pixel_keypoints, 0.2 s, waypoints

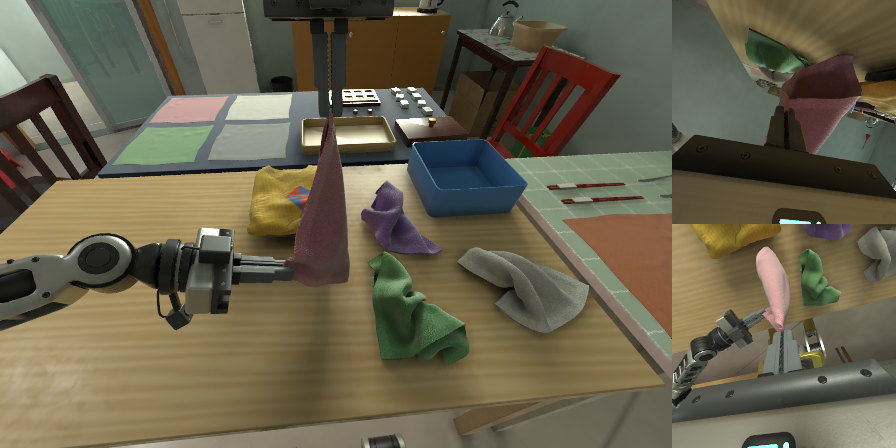R -6 -129 290, 1 84 54, 100 -3 3, 2. L -76 68 396, 92 10 38, -24 -63 74, 3. Base. Head -6 46. Camera 1234, 0 -70 -72

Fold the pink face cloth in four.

R500120515488326516505328509 L345552479437558489438572498 B500500500
